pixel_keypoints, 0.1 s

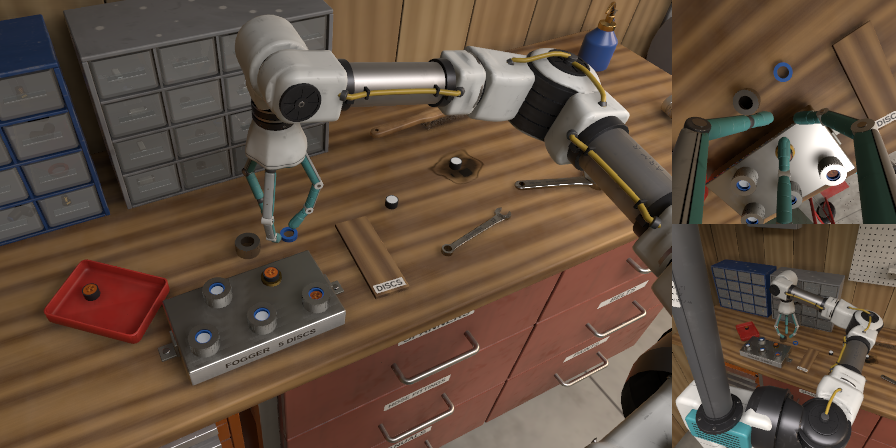R -87 2 880, -4 69 72, 76 49 -42, 29, tips 0 -21 199, 17 10 199, -18 11 199. Camera 725, 4 -69 -72

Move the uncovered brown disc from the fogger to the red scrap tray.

R432455461423528467449555464t500499500i503501501m498501501
